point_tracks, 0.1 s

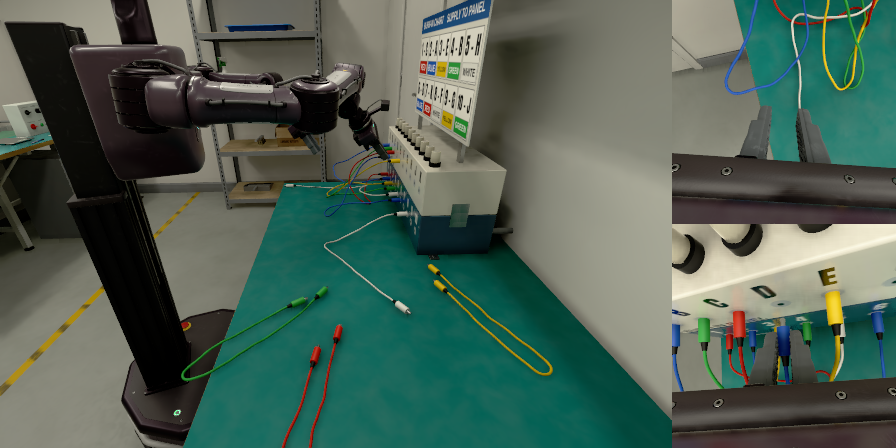R 154 -224 1035, 58 57 58, 1 71 -70, 11. L -75 -281 1222, 56 80 21, -32 44 -84, 23. Base. Camera 449, -2 -89 -46
0: (362.9, 125.5, 0.965)
1: (382.3, 150.6, 1.046)
2: (383.4, 156.0, 1.024)
10: (296.5, 121.3, 1.197)
11: (313.0, 150.2, 1.204)
12: (317.3, 147.3, 1.240)
base: (0.000, 0.000, 0.000)

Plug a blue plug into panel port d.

0: (364.9, 124.9, 0.964)
1: (384.0, 151.1, 1.042)
2: (384.8, 154.6, 1.027)
10: (296.6, 121.3, 1.197)
11: (313.0, 150.2, 1.204)
12: (317.3, 147.3, 1.240)
